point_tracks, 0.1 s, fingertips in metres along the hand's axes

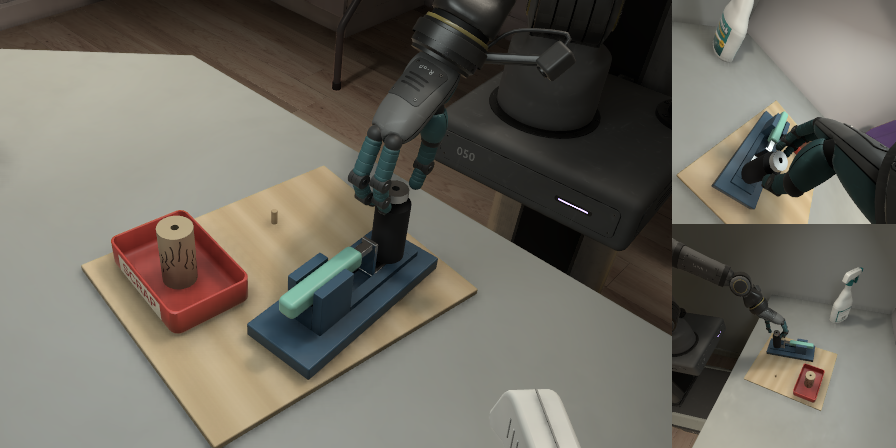R 55 -32 645, -6 75 66, -75 40 -52, 34, tips 13 16 105, 20 62 105, 6 63 105. Camera 1259, 6 -76 -65
0: (414.4, 66.8, 0.566)
1: (418.3, 176.0, 0.660)
2: (374.8, 199.0, 0.631)
3 thumb: (0.013, 0.016, 0.105)
4 index: (0.020, 0.062, 0.105)
5 middle: (0.006, 0.063, 0.105)

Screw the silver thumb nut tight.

0: (414.1, 65.2, 0.566)
1: (406.5, 170.9, 0.663)
2: (382.4, 202.9, 0.625)
4 index: (0.020, 0.063, 0.105)
5 middle: (0.006, 0.064, 0.105)
